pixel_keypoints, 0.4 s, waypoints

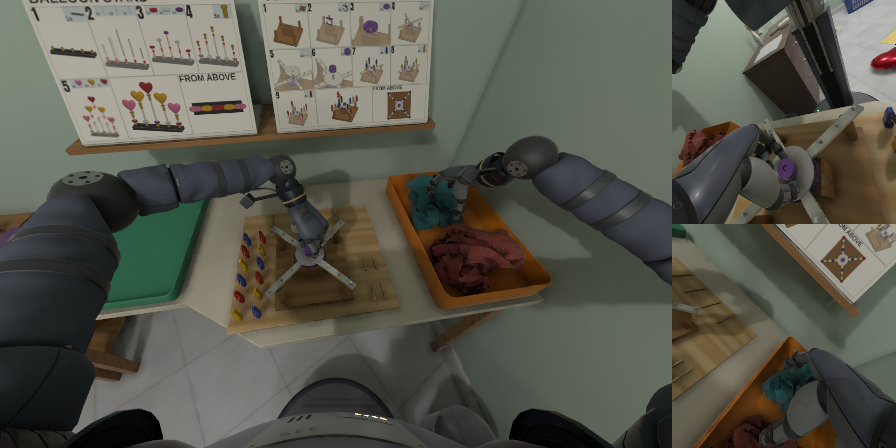R 286 -57 597, -1 66 75, -32 -72 62, 92, tips 15 -7 124, 24 101 125, 6 100 125, -10 40 66, -21 40 60. L -75 69 612, -1 66 75, -65 -57 50, 21, tips 16 -22 124, 16 -71 125, 7 -44 67, -10 -41 59, -22 -41 51. Base. Head 0 49. Camera 633, 0 -66 -75

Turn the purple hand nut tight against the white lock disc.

R625409501620490496592446505t500500500m500500500l500500500 L468491499464535483480536515t499500500i500500500m500500504r500500503l501501505 B500500500
